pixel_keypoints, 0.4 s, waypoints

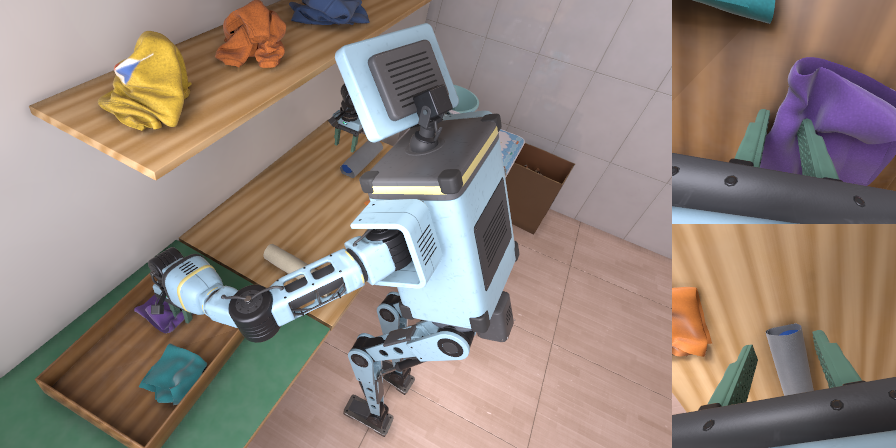R 34 -295 1725, -10 71 69, -85 -42 31, 59. L -430 256 1296, -4 74 67, -89 -33 30, 31. Base. Camera 1149, 10 -71 -69

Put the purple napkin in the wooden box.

R512339500517387500499375500 L333588506341630501351636500 B500500500
